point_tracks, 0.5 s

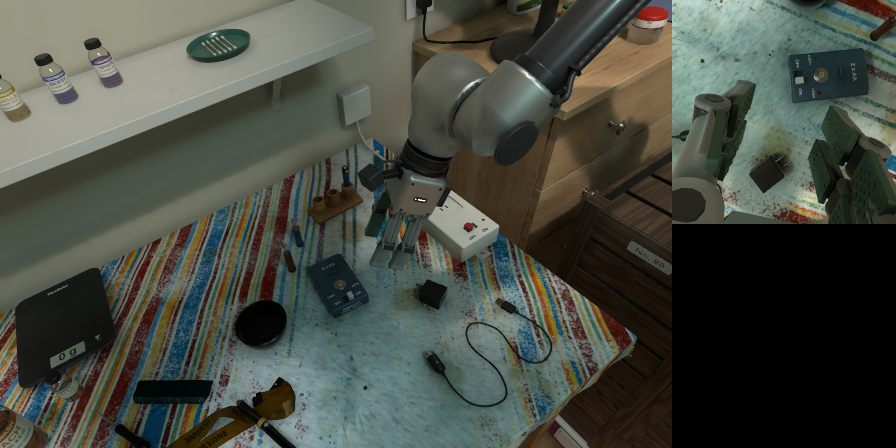R 77 30 653, -26 74 62, -6 -65 76, 56. Camera 663, -13 -69 -71
0: (413.7, 179.4, 0.579)
1: (388.6, 259.8, 0.624)
2: (381.1, 226.1, 0.682)

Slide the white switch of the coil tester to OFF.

0: (385.1, 195.0, 0.653)
1: (366.5, 268.7, 0.690)
2: (347.9, 238.7, 0.742)
